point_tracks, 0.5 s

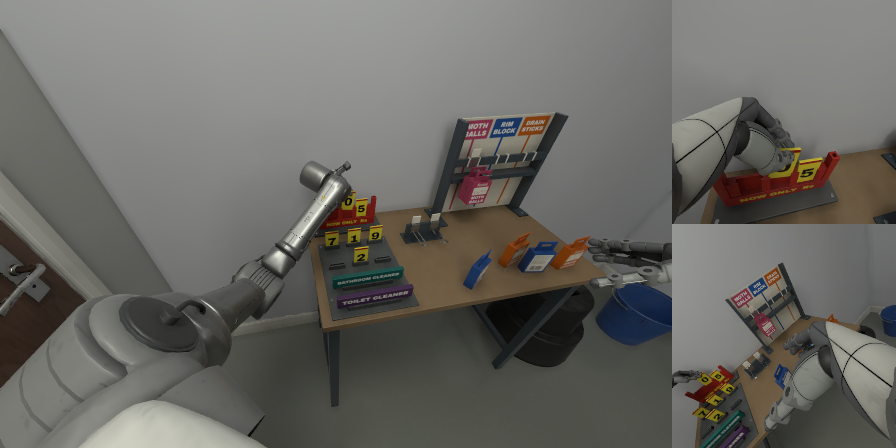R 478 68 460, -69 6 73, 65 -40 65, 104, tips 9 -10 133, 25 112 135, 7 113 135, -11 113 131. L 46 -118 927, 59 46 66, 28 65 -71, 0, tips 17 -42 133, 24 -58 135, 7 -58 135, -12 -66 132. Base. Head 36 39. Camera 649, 0 -78 -63
0: (715.4, 264.0, 0.373)
1: (599.0, 278.7, 0.420)
2: (597.5, 245.0, 0.501)
3: (0.009, -0.010, 0.133)
4: (0.025, 0.112, 0.135)
5: (0.007, 0.113, 0.135)
6: (-0.011, 0.113, 0.131)
10: (327.7, 171.0, 0.848)
11: (348.6, 192.3, 0.920)
12: (346.9, 189.2, 0.934)
13: (0.017, -0.042, 0.133)
14: (0.024, -0.058, 0.135)
15: (0.007, -0.058, 0.135)
16: (-0.012, -0.066, 0.132)
base: (0.000, 0.000, 0.000)
head: (0.626, 0.673)

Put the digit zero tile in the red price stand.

0: (715.5, 264.1, 0.374)
1: (599.1, 278.8, 0.421)
2: (597.6, 245.0, 0.501)
10: (324.5, 175.9, 0.854)
11: (347.4, 194.6, 0.925)
12: (345.6, 191.4, 0.939)
13: (0.020, -0.055, 0.128)
14: (0.023, -0.049, 0.132)
15: (0.006, -0.053, 0.133)
